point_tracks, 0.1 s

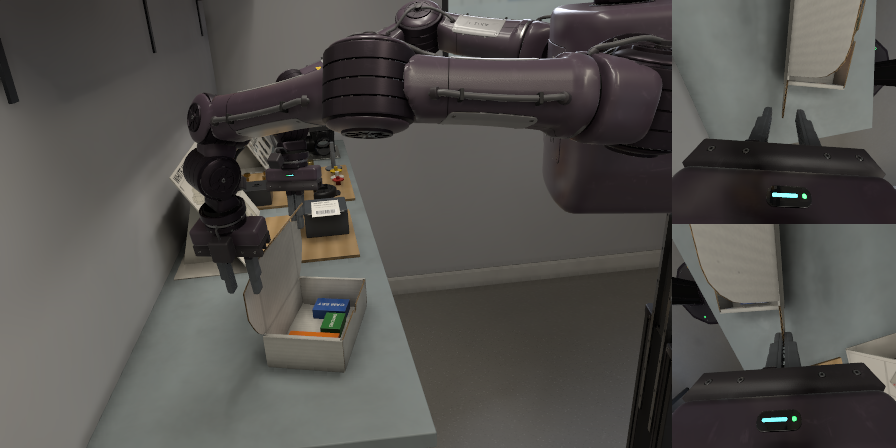R -82 -3 1182, 7 97 22, -97 1 23, 2. L -151 100 903, 13 84 53, 97 0 -24, 34. Base. Camera 1476, -8 -92 -38
0: (292.1, 166.3, 1.156)
1: (301.6, 221.7, 1.179)
2: (291.9, 221.9, 1.184)
10: (225.7, 222.6, 0.839)
11: (258.5, 284.2, 0.896)
12: (228.0, 283.4, 0.909)
base: (0.000, 0.000, 0.000)

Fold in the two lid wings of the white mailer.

0: (292.3, 166.1, 1.155)
1: (301.3, 221.6, 1.179)
2: (292.4, 221.7, 1.184)
10: (228.5, 231.3, 0.848)
11: (257.4, 291.5, 0.906)
12: (233.6, 290.8, 0.917)
